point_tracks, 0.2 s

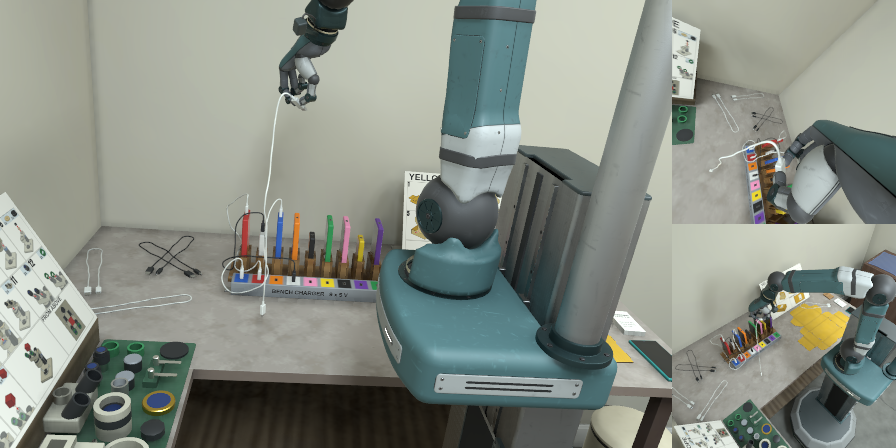R -70 -230 1101, 8 95 30, -68 -17 72, 4, tips 18 33 107, 19 59 109, 6 45 63. Base. Camera 707, 10 -93 -37
0: (293.2, 41.7, 1.065)
1: (303.3, 105.8, 1.093)
2: (295.6, 105.6, 1.110)
3: (0.018, 0.033, 0.107)
4: (0.019, 0.059, 0.109)
5: (0.006, 0.045, 0.063)
base: (0.000, 0.000, 0.000)

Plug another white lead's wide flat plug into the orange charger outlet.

0: (293.2, 41.6, 1.065)
1: (302.6, 105.8, 1.094)
2: (296.2, 105.6, 1.108)
3: (0.021, 0.059, 0.088)
4: (0.025, 0.032, 0.086)
